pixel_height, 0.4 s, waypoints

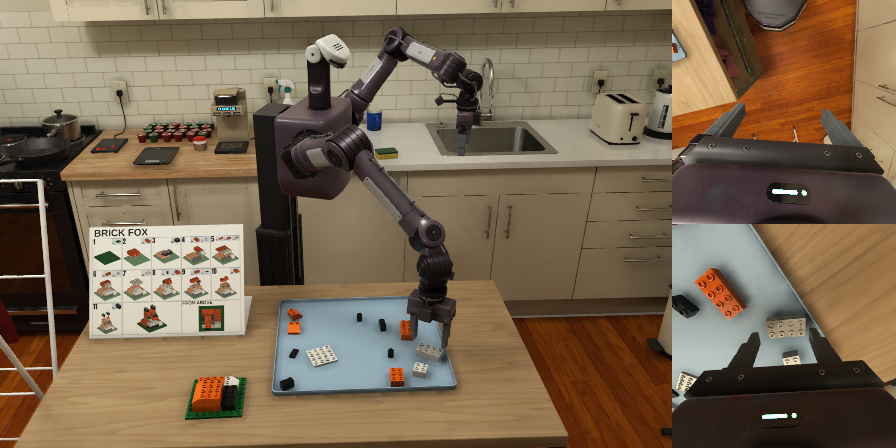R 220 935 1229, -1 100 0, 87 0 -50, 70. L 399 639 1837, 0 100 0, 30 0 95, 110. Base. Camera 993, -1 44 90, 100 2 0

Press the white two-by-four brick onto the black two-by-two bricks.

R429337058500500500500 L463145355500500500500
